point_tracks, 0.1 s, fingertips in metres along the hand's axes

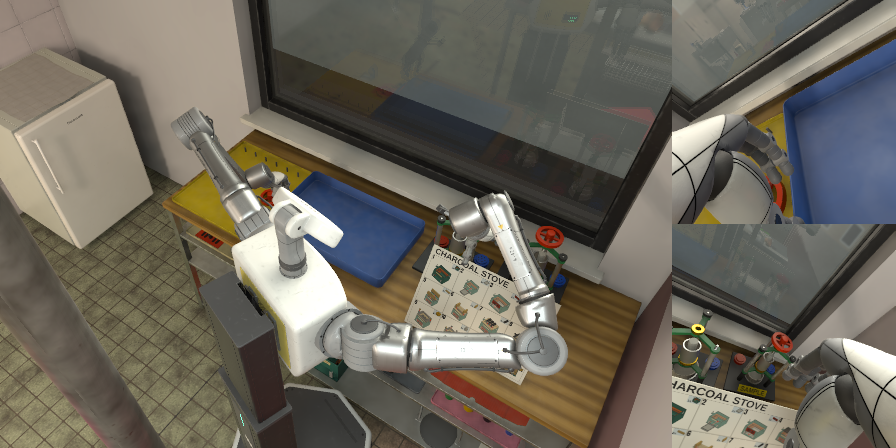R 390 69 1494, 1 68 74, 81 -43 39, 104, tips 9 -10 133, 25 112 135, 6 113 135, -11 113 131. L -214 -105 2143, 1 67 74, -34 70 -63, 43, tips 14 -21 134, 26 -80 135, 7 -81 135, -11 -44 71. Base. Camera 2407, -1 -67 -74
0: (487.0, 218.1, 1.405)
1: (461.9, 258.6, 1.470)
2: (494.2, 238.1, 1.518)
3 thumb: (0.009, -0.010, 0.133)
4 index: (0.025, 0.112, 0.135)
5 middle: (0.006, 0.113, 0.135)
6 ring: (-0.011, 0.113, 0.131)
10: (277.3, 173.4, 2.054)
11: (276.9, 201.5, 2.123)
12: (283.4, 190.7, 2.162)
13 thumb: (0.014, -0.021, 0.134)
14 index: (0.026, -0.080, 0.135)
15 middle: (0.007, -0.081, 0.135)
16 ring: (-0.011, -0.044, 0.071)
base: (0.000, 0.000, 0.000)

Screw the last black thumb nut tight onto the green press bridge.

0: (487.1, 218.2, 1.405)
1: (461.9, 258.7, 1.470)
2: (494.3, 238.2, 1.518)
5 middle: (0.007, 0.113, 0.135)
10: (263.8, 176.3, 2.073)
11: (264.7, 204.2, 2.142)
12: (269.5, 193.2, 2.183)
13 thumb: (0.013, -0.021, 0.134)
14 index: (0.026, -0.081, 0.135)
